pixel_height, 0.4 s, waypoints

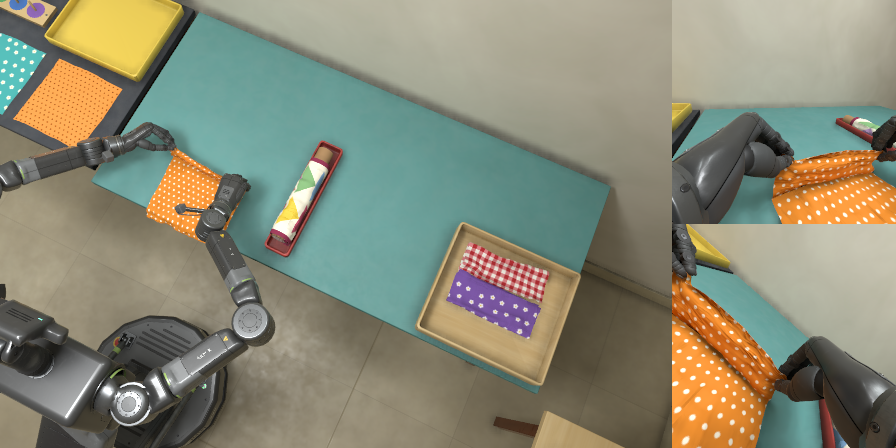R -293 1560 570, 10 93 35, 27 -37 89, 0, tips 14 39 125, 20 51 126, 4 49 125, -12 47 121, -27 49 109. L -489 1533 691, 78 61 -14, -42 36 -83, 0, tips 12 -41 124, 21 -50 125, 3 -49 127, -13 -47 122, -28 -49 109. Base. Camera 1626, 1 96 28, 100 -1 0

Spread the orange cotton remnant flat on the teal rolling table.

R233189059503500499500t502515495i499491496m500496499r500500500l500500500 L170148084502500501500t504487495i500509496m501506497r500500500l500500500 B500500500
